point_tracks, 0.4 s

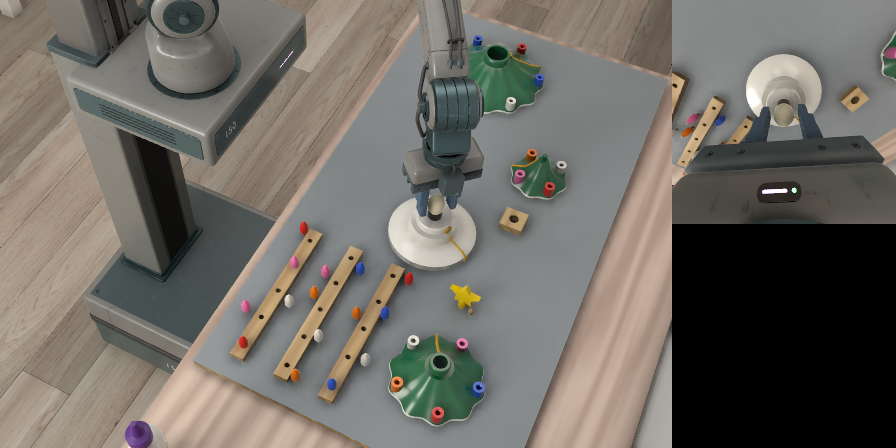R 159 -32 1326, 0 59 81, 96 -24 17, 39. Base. Camera 1155, 0 -58 -81
0: (443.7, 153.3, 1.229)
1: (418.1, 207.2, 1.321)
2: (453.2, 198.5, 1.331)
base: (0.000, 0.000, 0.000)

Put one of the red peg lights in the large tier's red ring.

0: (445.9, 145.4, 1.191)
1: (424.7, 200.7, 1.284)
2: (450.6, 193.3, 1.293)
